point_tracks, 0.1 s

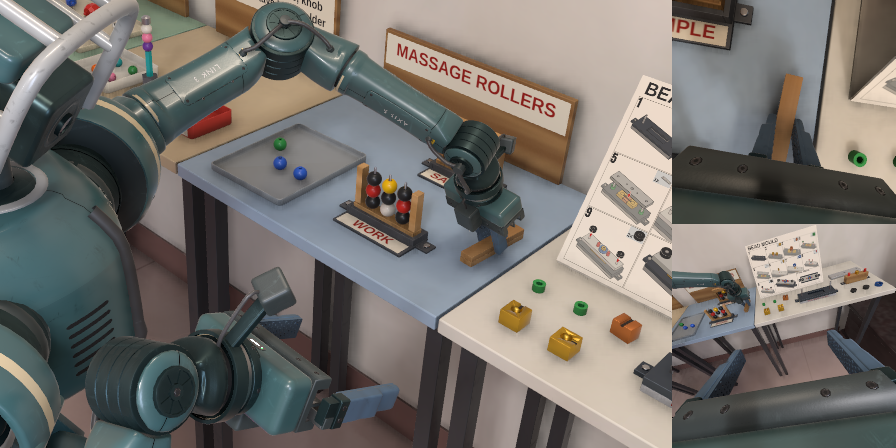R -2 118 817, 63 3 77, 69 42 -59, 110. L 239 25 1444, 26 61 75, 67 45 -60, 21. Base. Camera 820, 4 -84 -55
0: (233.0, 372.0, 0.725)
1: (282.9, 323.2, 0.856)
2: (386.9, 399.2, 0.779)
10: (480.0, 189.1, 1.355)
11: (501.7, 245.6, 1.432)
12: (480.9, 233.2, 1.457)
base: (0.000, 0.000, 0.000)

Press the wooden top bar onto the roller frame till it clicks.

10: (481.1, 181.3, 1.347)
11: (497.4, 235.3, 1.431)
12: (487.4, 229.4, 1.443)
